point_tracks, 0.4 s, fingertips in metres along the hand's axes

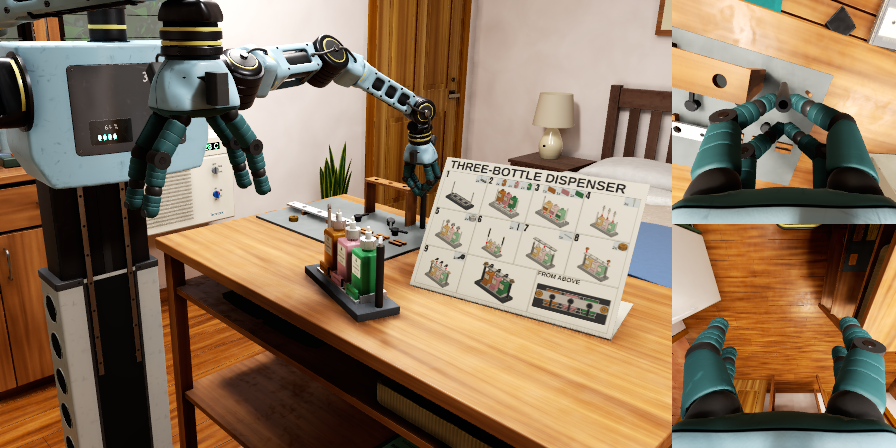R -142 -36 649, -1 95 31, 74 -20 64, 112, tips 19 -66 131, 19 66 131, -19 66 131, -19 -66 131. L 231 -95 1672, 9 89 45, 84 17 -52, 9, tips 18 12 130, 19 -13 130, -19 -4 131, -19 6 130. Base. Camera 548, 1 -95 -31
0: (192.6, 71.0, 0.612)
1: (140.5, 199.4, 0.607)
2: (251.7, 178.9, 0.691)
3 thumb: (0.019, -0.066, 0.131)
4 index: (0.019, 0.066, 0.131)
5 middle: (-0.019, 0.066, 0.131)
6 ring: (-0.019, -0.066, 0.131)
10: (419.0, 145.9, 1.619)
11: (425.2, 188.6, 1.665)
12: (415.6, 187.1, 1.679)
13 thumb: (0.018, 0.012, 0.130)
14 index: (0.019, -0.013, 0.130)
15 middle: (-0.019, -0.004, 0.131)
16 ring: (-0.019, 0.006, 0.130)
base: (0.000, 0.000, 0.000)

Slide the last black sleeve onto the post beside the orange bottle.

0: (192.6, 71.0, 0.612)
1: (140.4, 199.3, 0.607)
2: (251.6, 178.8, 0.691)
10: (419.5, 125.0, 1.588)
11: (424.2, 169.4, 1.633)
12: (417.8, 168.2, 1.645)
13 thumb: (0.018, -0.005, 0.122)
14 index: (0.019, 0.014, 0.117)
15 middle: (-0.019, 0.023, 0.113)
16 ring: (-0.019, -0.019, 0.114)
